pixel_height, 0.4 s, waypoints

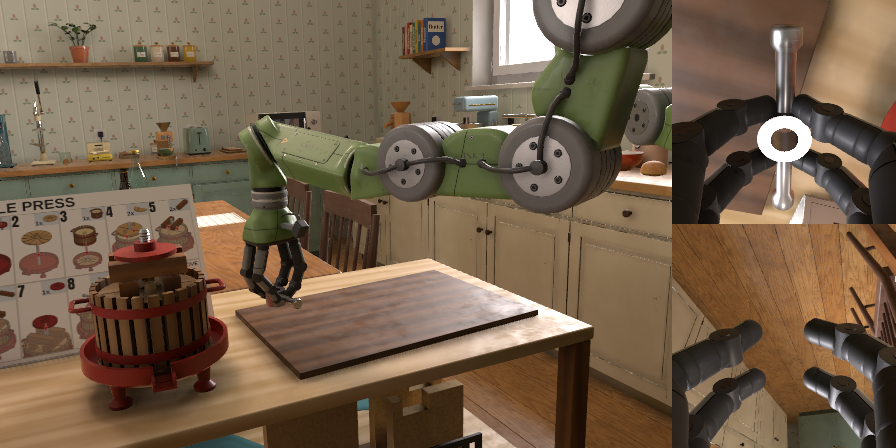R 498 133 1366, -6 91 41, -99 0 -15, 26, tips 19 -21 146, 18 21 146, -18 21 147, -18 -21 146. L -118 312 938, -1 100 0, -76 0 -65, 7, tips 20 11 145, 18 -12 145, -18 -11 145, -18 11 145. Base. Camera 413, -1 21 98, 100 4 0

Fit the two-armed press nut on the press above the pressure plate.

R547151281500500500501t500500501i500501501m500500500r500500500 L257269146500464500493t498475485i500537476m500536476r500463476 B500500500
